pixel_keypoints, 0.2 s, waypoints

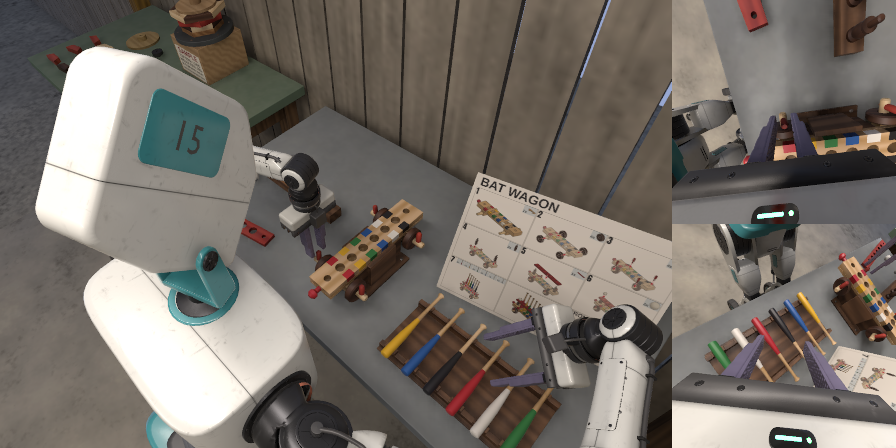R 304 258 846, -46 40 79, 0 -90 44, 73. L -51 59 1109, 9 64 76, 72 -57 40, 26. Base. Camera 987, -9 -64 -76

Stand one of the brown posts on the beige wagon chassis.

R710683500 L471469506484509506471525506 B500500500
